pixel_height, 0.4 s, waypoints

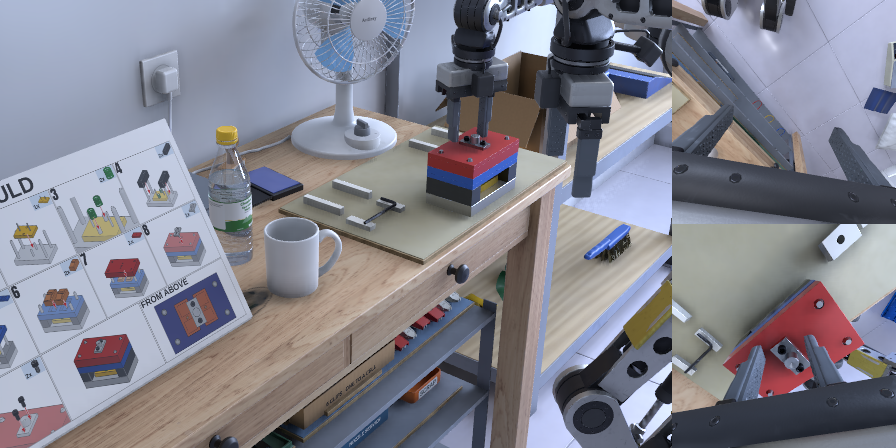R 226 629 1577, 0 100 0, 92 0 40, 46. L 275 471 1075, 0 100 0, 5 0 -100, 110. Base. Camera 754, 0 46 89, 100 0 0

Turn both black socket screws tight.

R476134125500434500500 L567164282 B500500500
